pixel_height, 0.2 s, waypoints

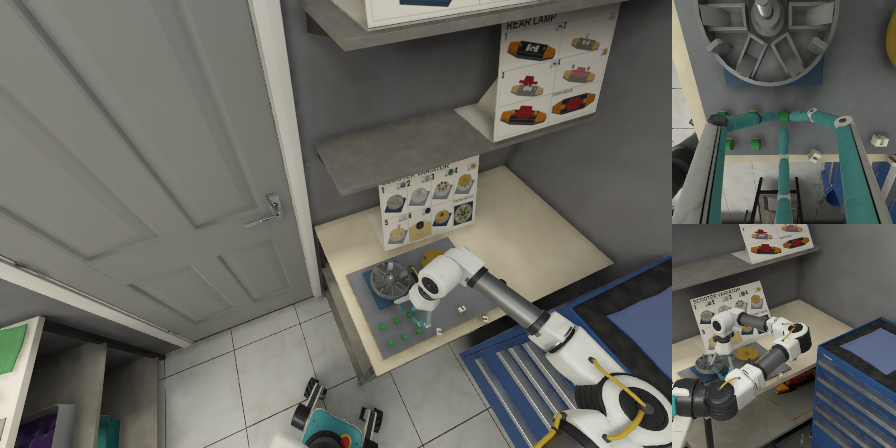R 246 875 253, 0 100 -1, 99 0 -16, 22, tips 0 -19 199, 14 8 198, -15 9 198. Base. Camera 919, 0 82 58, 100 1 0

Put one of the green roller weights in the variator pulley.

R410313031500500500495t500503499i496498499m504498499 B500500500
